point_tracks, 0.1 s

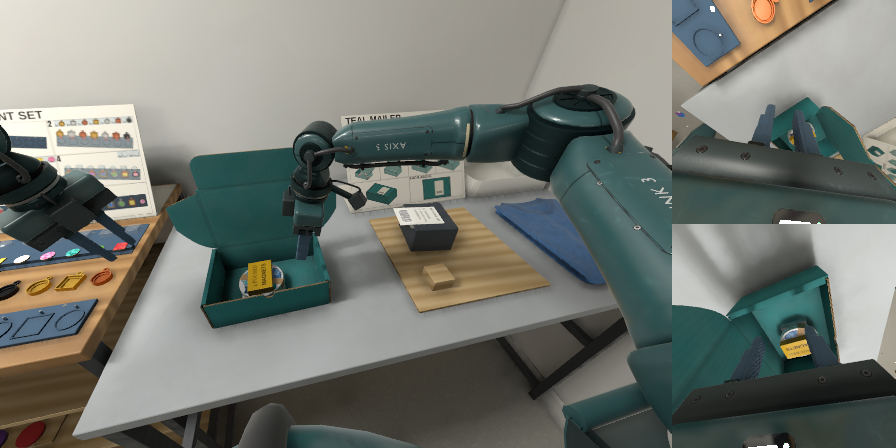R -70 37 506, -20 74 64, 9 66 -74, 57. L -375 38 422, 15 63 76, 47 -72 51, 26. Base. Camera 461, 0 -80 -61
0: (308.8, 193.1, 0.429)
1: (301.1, 228.3, 0.535)
2: (300.6, 255.3, 0.478)
10: (41.7, 194.8, 0.331)
11: (127.6, 235.1, 0.434)
12: (103.1, 255.6, 0.411)
base: (0.000, 0.000, 0.000)

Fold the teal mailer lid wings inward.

0: (347.2, 192.7, 0.429)
1: (324.5, 224.8, 0.530)
2: (321.1, 245.7, 0.488)
10: (43.6, 181.5, 0.343)
11: (129.5, 224.3, 0.443)
12: (107.8, 244.7, 0.418)
base: (0.000, 0.000, 0.001)
